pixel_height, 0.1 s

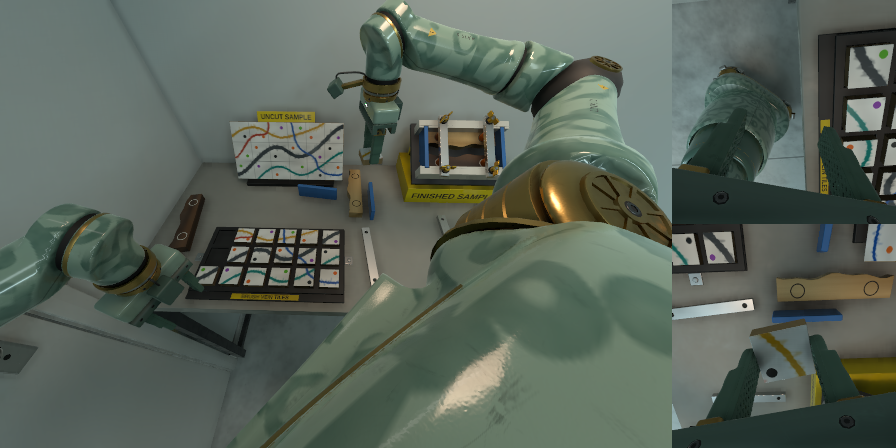R 80 304 456, -1 100 0, -17 0 99, 45. L -290 425 143, 1 100 0, 33 0 94, 64. Base. Head -47 52. Camera 528, 0 78 62, 100 0 0

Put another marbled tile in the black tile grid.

R367151225500501500490 B500500500
